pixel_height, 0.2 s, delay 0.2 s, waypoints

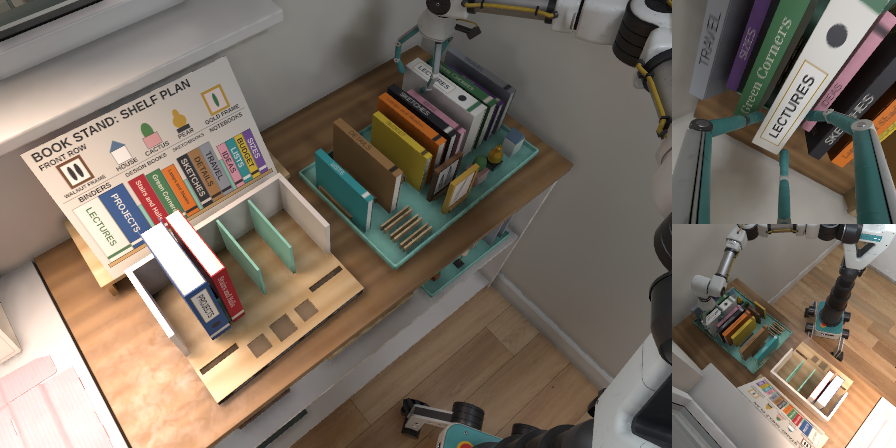R 205 846 948, -9 99 12, -76 1 -65, 71, tips 0 -41 199, 37 21 199, -36 21 200. Base. Camera 1007, 0 85 52, 100 0 0

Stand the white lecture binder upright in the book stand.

R418075156499499500501t500498500i500500501m499501500 B500500500
